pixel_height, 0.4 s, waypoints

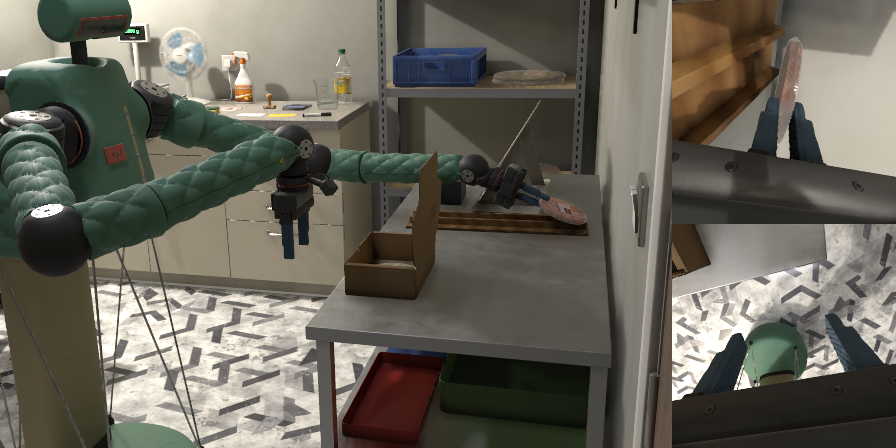R -100 523 1573, 0 100 0, -29 0 -96, 80. L 534 589 2079, 84 34 -42, 31 -94 -15, 12. Base. Camera 666, -1 29 96, 100 4 0

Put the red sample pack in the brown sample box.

R296245142 L533177138501503501488 B500500500
